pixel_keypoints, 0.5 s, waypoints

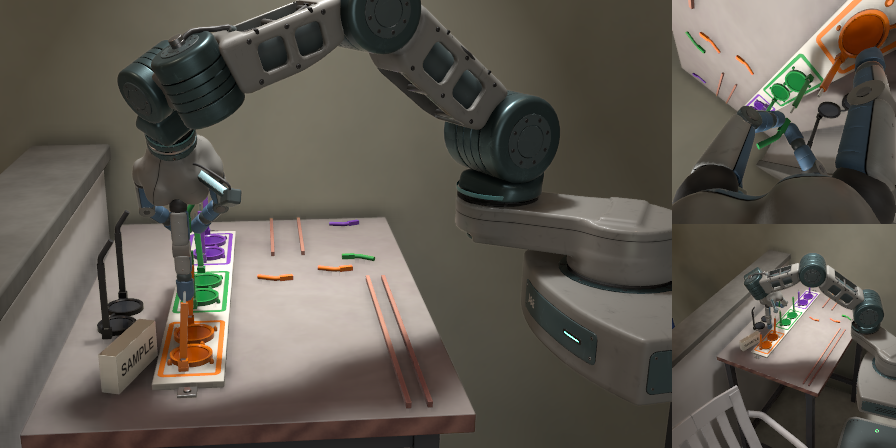R -199 -1 1175, -2 60 80, -100 5 -6, 4, tips 0 -11 158, 113 0 147, 0 12 158, -113 0 147. Base. Camera 494, 0 -95 -31

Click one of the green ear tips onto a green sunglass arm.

R341417502360502502345503503t500503498i499500501m500494497r501500501 B500500500
